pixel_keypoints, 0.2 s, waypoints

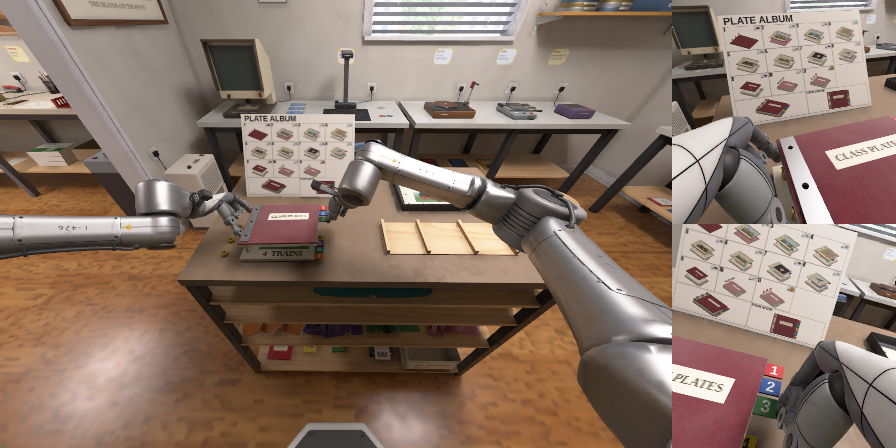R -19 -13 687, -34 70 63, 16 -62 77, 0, tips 22 48 87, 19 49 133, 7 47 80, -11 44 72. L -265 -5 676, 51 62 60, 6 67 -74, 63, tips 10 5 134, 14 -102 136, 7 -47 74, -11 -44 66. Base. Head 0 42. Camera 519, 0 -74 -67

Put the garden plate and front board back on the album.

R502448506487497505488491505t500500501i502492496m500500500r500500500 L377457505408509512413487496t500497500i502502501m500500500r500500501 B499501500 E501500
